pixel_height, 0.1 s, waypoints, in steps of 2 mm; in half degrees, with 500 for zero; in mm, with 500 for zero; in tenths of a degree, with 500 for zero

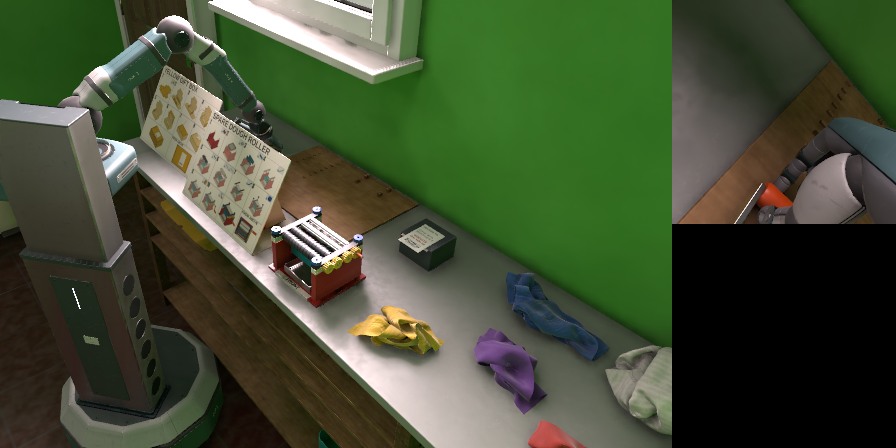R -217 1002 1685, -18 96 -23, 71 29 65, 7, tips 15 30 124, 16 61 125, 6 44 72. Base. Camera 1890, 1 59 80, 100 -2 0

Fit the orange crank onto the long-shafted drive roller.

R266149479500500500493t502520494i503481493m500500495 B500500500
